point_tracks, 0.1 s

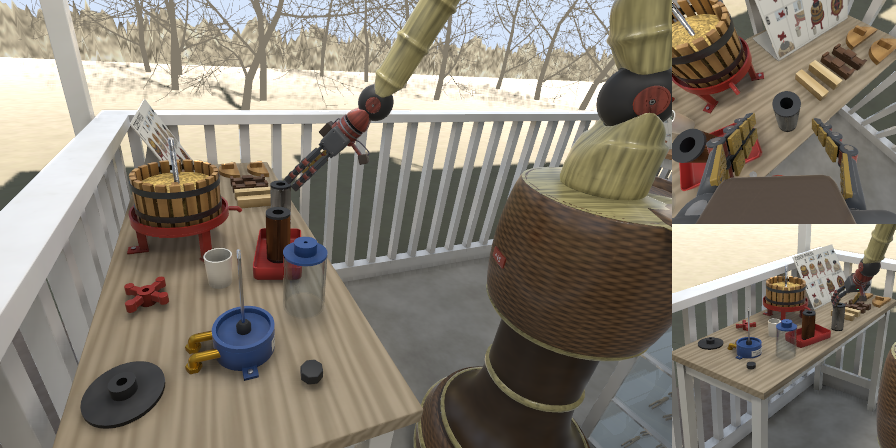R -95 -131 972, -68 55 49, 29 -41 87, 89. Camera 492, 6 -89 -45
0: (329.8, 145.8, 0.914)
1: (292.3, 181.0, 0.925)
2: (307.4, 169.4, 1.019)

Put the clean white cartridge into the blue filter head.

0: (327.3, 148.2, 0.923)
1: (289.9, 182.7, 0.935)
2: (305.5, 170.9, 1.029)
